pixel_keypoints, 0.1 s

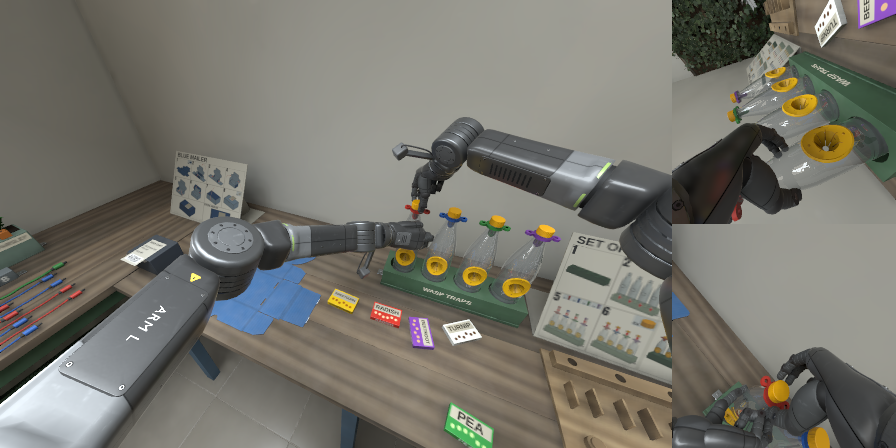R 228 -57 646, 0 81 59, 12 -58 80, 38, tips 15 20 124, 24 73 125, 6 73 125, -10 40 62, -22 39 56. L 223 28 704, 37 -20 91, -92 -23 32, 52, tips 15 -13 125, 23 -81 125, 6 -79 125, -10 -43 56, -22 -41 51. Base. Head 0 36. Camera 646, 0 -80 -59

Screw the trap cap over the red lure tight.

R592404500588476499574459504t500500500i500500500m500500500r500500502l501500502 L570530501563509498583516504t505468493i499517498m500516496r500500500l501501501 E501500
